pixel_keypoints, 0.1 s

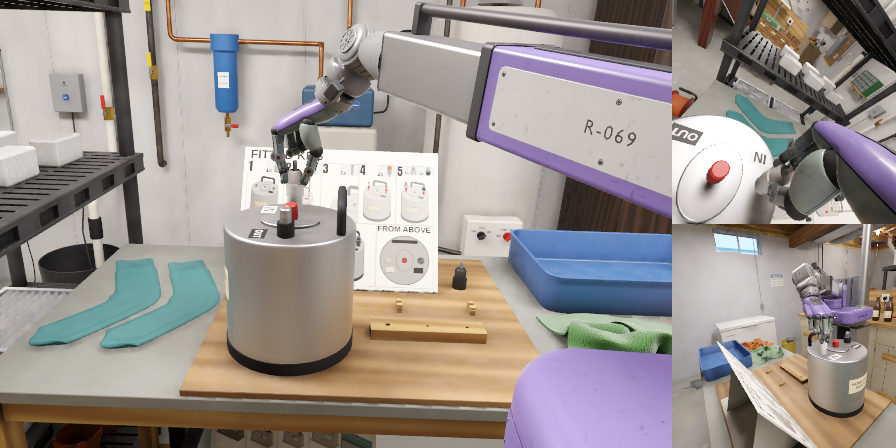R -70 -80 867, -3 95 32, -93 -15 34, 16, tips 15 30 122, 24 61 122, 5 60 122, -8 29 64, -17 31 56. Base. Camera 490, 3 -95 -32

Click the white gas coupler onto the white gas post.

R458315500463426502452423496t502520493i498493498m500491497r500500499l501500502 B500500500
